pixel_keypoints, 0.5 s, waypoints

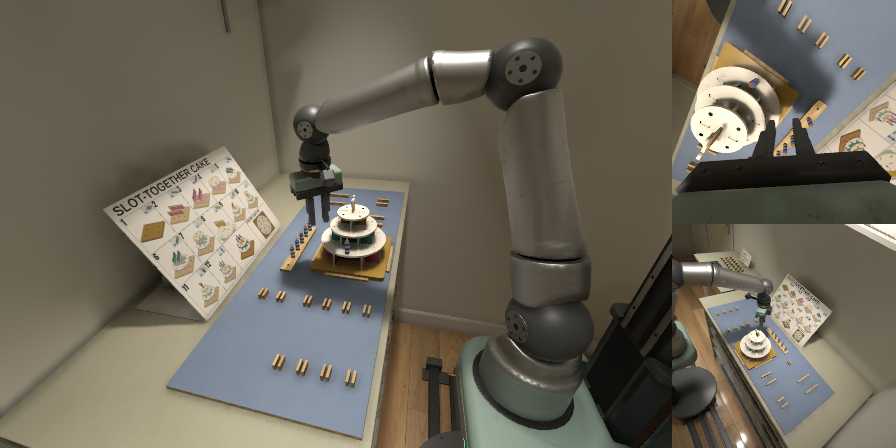R -42 -15 750, 3 83 56, -90 26 -35, 24. Base. Camera 518, -3 -86 -50

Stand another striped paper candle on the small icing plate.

R458439563467498561458510541
